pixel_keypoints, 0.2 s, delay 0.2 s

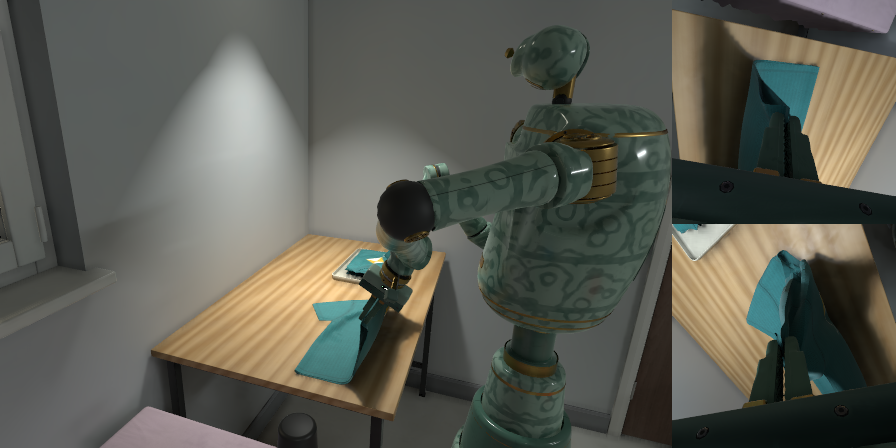R 209 38 1305, -38 82 42, 71 55 -44, 4. L 71 220 1011, -44 79 43, -81 -56 18, 3. Base. Camera 704, 2 -95 -30

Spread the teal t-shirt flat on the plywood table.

R578464511554506513562515513 L540566514512616514517622516 B500500500
